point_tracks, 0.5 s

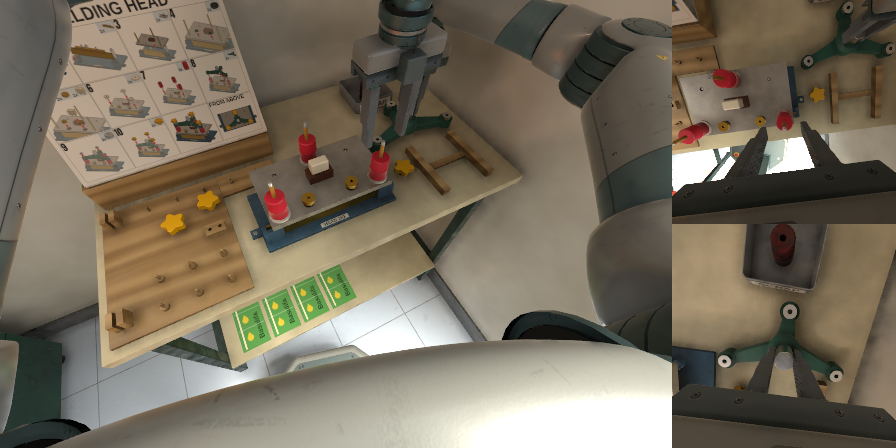R 197 -313 765, 0 53 85, 90 -37 23, 31. L 90 -170 520, 0 52 85, 90 -38 23, 61. Base. Camera 548, 0 -52 -85
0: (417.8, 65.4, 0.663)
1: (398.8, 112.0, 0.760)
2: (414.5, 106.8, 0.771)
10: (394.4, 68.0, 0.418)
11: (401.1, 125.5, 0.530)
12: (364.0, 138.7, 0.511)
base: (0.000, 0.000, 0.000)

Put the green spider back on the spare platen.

0: (418.1, 33.5, 0.579)
1: (402.1, 88.7, 0.679)
2: (409.1, 86.5, 0.684)
10: (333.8, 69.3, 0.399)
11: (351.1, 125.7, 0.515)
12: (316.4, 145.6, 0.488)
